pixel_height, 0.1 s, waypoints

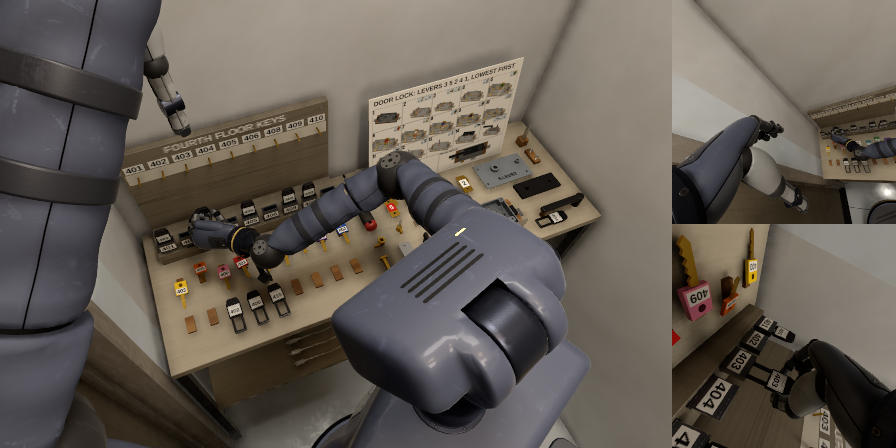R -299 927 624, -36 27 89, -93 0 -38, 16, tips 15 25 124, 15 68 126, 6 44 63, -10 42 56, -22 41 51. L -175 300 339, 0 100 0, 73 0 -69, 96, tips 15 12 123, 21 -106 124, 4 -106 125, -13 -107 122, -28 -104 102. Base. Camera 1061, 1 84 55, 100 -1 0

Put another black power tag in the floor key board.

R205222107501501500485t501514497i502486496m500500500r500499500l501499501 L140089762 B500500500
